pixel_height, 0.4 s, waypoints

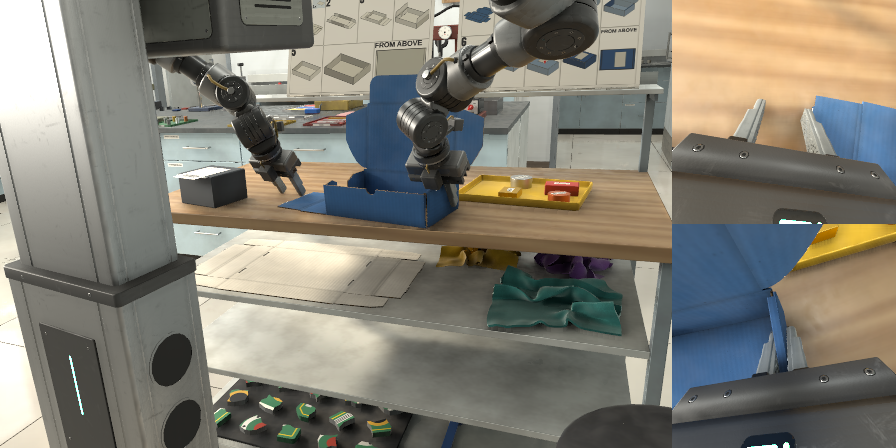R 216 301 1112, 33 82 47, 83 -2 -55, 9. L -127 315 1339, 31 81 51, 84 3 -55, 49. Base. Camera 331, -2 29 96, 100 5 0

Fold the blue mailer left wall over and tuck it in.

R450203020502499497496 L294189014499500500502
